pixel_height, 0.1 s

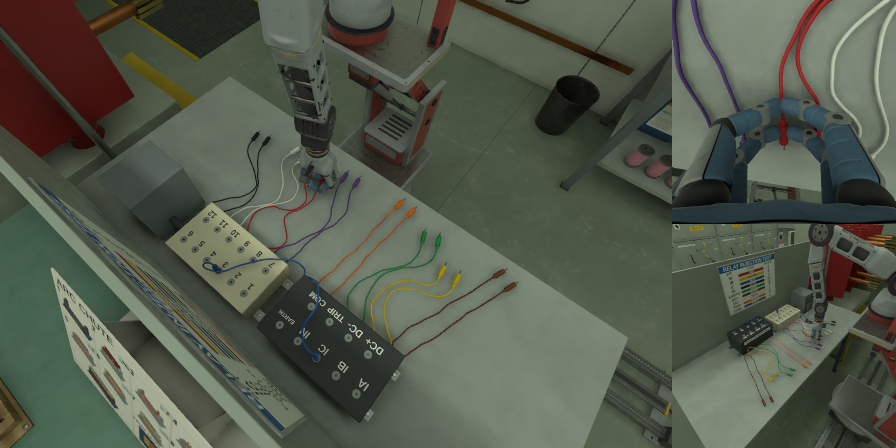R -39 818 547, 0 100 0, -92 0 38, 0, tips 18 -8 143, 18 3 141, -18 9 143, -18 -12 143. Base. Camera 830, 1 89 45, 100 -1 0

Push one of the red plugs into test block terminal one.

R318179038500500500500t500525485i500467475m500459471r500542471 B500500500
